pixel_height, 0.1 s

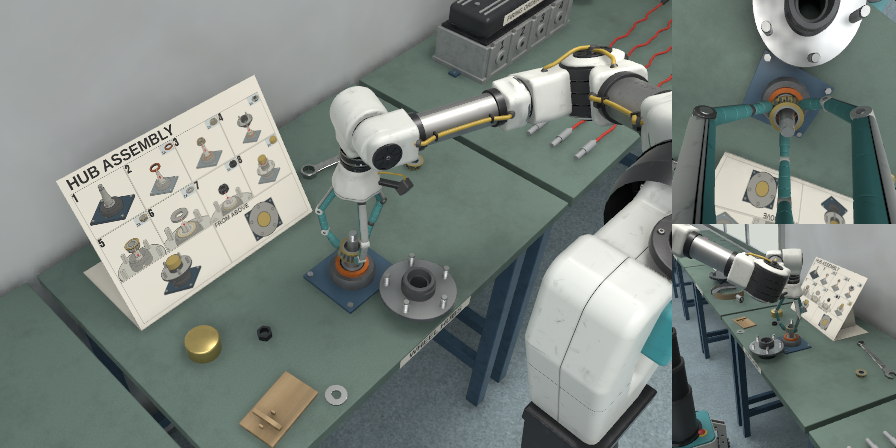R 32 965 876, -2 100 -1, -73 -2 -68, 43, tips 0 -24 198, 26 15 199, -25 16 199. Base. Camera 1043, 0 72 70, 100 0 0

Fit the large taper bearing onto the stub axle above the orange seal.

R352252060500500500485t500515496i472488491m528489491
